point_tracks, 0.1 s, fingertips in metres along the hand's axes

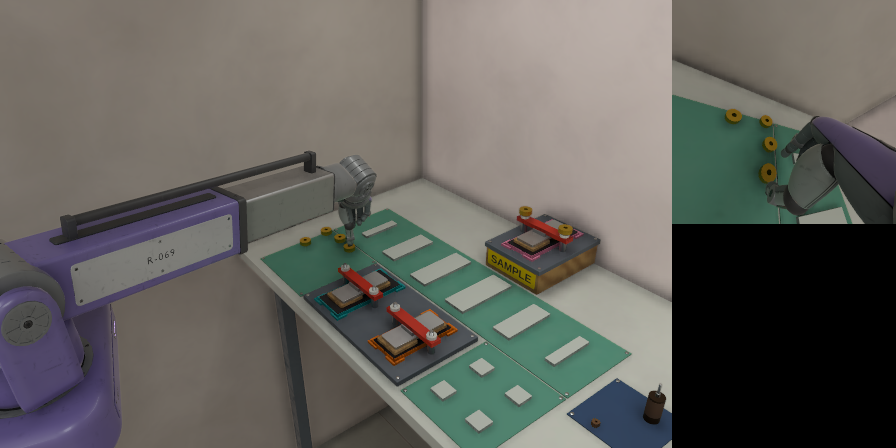R 31 23 1396, 6 87 50, -5 -49 87, 20, tips 15 20 122, 15 75 123, 6 37 87, -9 31 79, -18 32 70. Base. Camera 766, -7 -86 -50
0: (345.5, 186.7, 1.336)
1: (348.9, 237.1, 1.379)
2: (347.6, 228.3, 1.414)
3 thumb: (0.015, 0.020, 0.122)
4 index: (0.015, 0.075, 0.123)
5 middle: (0.006, 0.037, 0.087)
6 ring: (-0.009, 0.031, 0.079)
7 little: (-0.018, 0.032, 0.070)
base: (0.000, 0.000, 0.000)

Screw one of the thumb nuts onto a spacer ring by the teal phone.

0: (345.3, 189.3, 1.339)
1: (348.7, 239.5, 1.381)
2: (347.4, 230.7, 1.416)
3 thumb: (0.015, 0.021, 0.122)
4 index: (0.015, 0.074, 0.123)
6 ring: (-0.009, 0.031, 0.078)
